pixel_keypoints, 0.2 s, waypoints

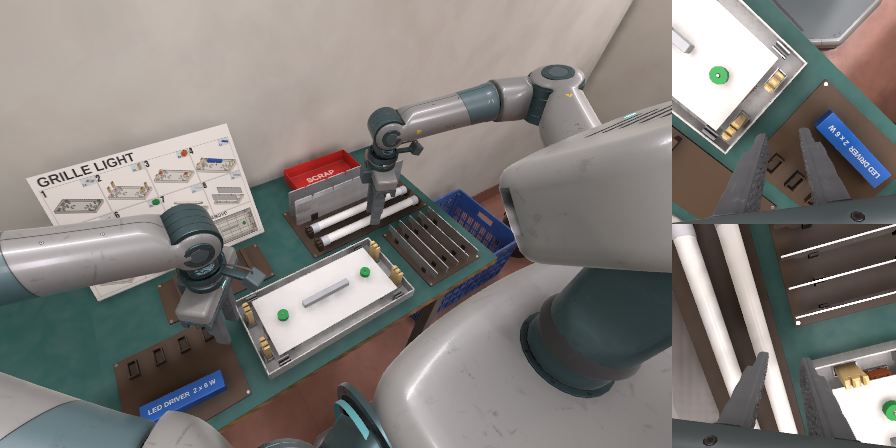R 99 -27 923, -3 68 73, 16 73 -67, 35. L -204 193 651, -4 68 73, -13 72 -68, 35. Base. Camera 734, 3 -68 -73

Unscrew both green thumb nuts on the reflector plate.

R541442471536484474533506473 L390595528393663529412630521 B500500500
